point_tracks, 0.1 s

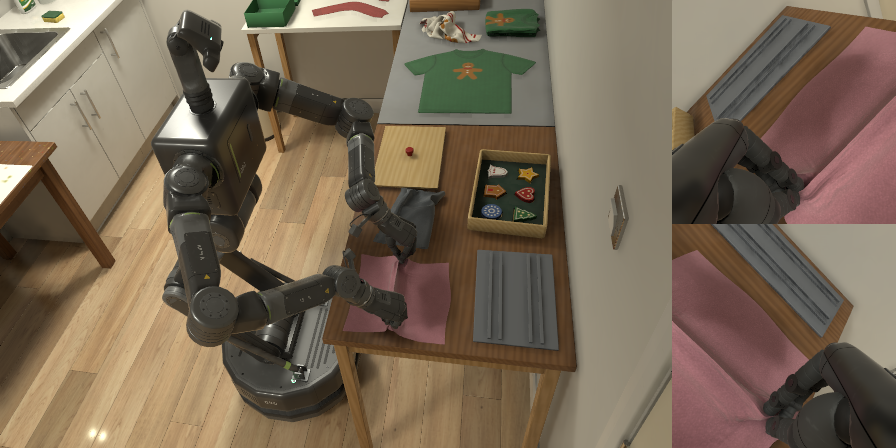R 140 243 1398, 14 68 72, 99 -9 -10, 0, tips 16 37 125, 26 48 125, 7 50 125, -10 43 56, -22 42 51. L 184 92 1534, 14 69 71, -90 -21 38, 0, tips 15 -41 124, 24 -49 125, 6 -42 122, -10 -43 56, -22 -42 51. Base. Camera 1232, -14 -68 -72
0: (387.2, 291.0, 1.311)
1: (386.6, 319.5, 1.399)
2: (394.5, 318.9, 1.397)
3: (0.016, 0.037, 0.125)
4: (0.026, 0.048, 0.125)
5: (0.007, 0.050, 0.125)
6: (-0.010, 0.043, 0.056)
7: (-0.022, 0.042, 0.051)
10: (398.8, 226.6, 1.449)
11: (397.9, 255.4, 1.538)
12: (404.7, 257.0, 1.530)
13: (0.015, -0.041, 0.124)
14: (0.024, -0.049, 0.125)
15: (0.006, -0.042, 0.122)
16: (-0.010, -0.043, 0.056)
17: (-0.022, -0.042, 0.051)
base: (0.000, 0.000, 0.000)

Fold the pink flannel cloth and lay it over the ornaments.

0: (387.8, 285.9, 1.294)
1: (387.0, 315.3, 1.381)
2: (395.0, 314.7, 1.379)
3: (0.017, 0.064, 0.115)
4: (0.020, 0.037, 0.120)
5: (0.005, 0.040, 0.120)
6: (-0.011, 0.042, 0.056)
7: (-0.021, 0.041, 0.052)
10: (399.7, 220.4, 1.433)
11: (398.6, 249.7, 1.523)
12: (405.7, 251.4, 1.515)
13: (0.017, -0.063, 0.115)
14: (0.020, -0.037, 0.120)
15: (0.005, -0.037, 0.119)
17: (-0.021, -0.041, 0.052)
